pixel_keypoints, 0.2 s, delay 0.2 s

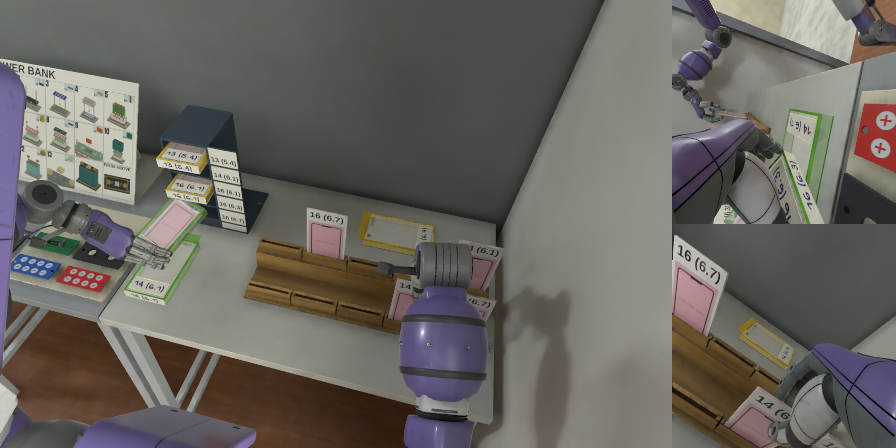R 153 118 870, -5 69 72, 24 -69 68, 23, tips 15 28 124, 23 66 125, 6 66 125, -10 40 66. L -426 59 1034, 36 21 91, -79 -45 42, 96, tips 15 16 121, 21 -107 124, 4 -110 123, -13 -111 120. Base. Camera 857, 5 -69 -72

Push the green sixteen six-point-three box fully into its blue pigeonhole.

R593530500579608498582577502t500500500i500500500m500499500r500500500 L267527508295522507327559508t500500500i500496497r500500500 B500500500
